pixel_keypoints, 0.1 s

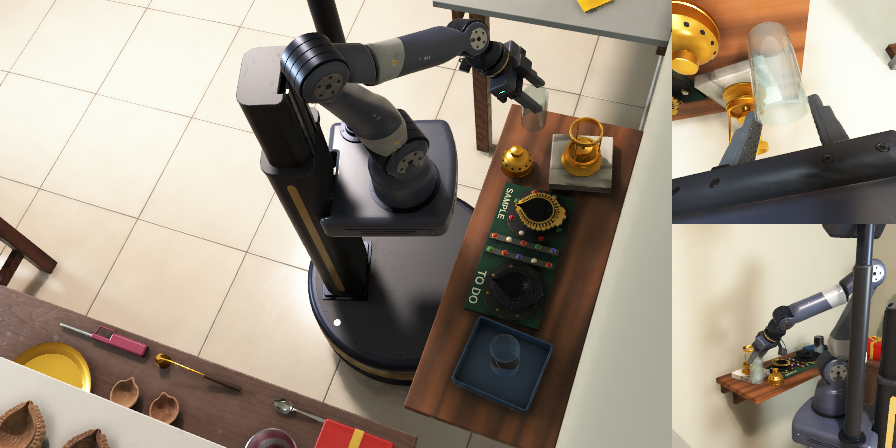R 414 -267 1617, 74 40 54, 18 -89 41, 53. Camera 1514, -19 -44 -88

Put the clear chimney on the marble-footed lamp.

R665241469701308470702267469
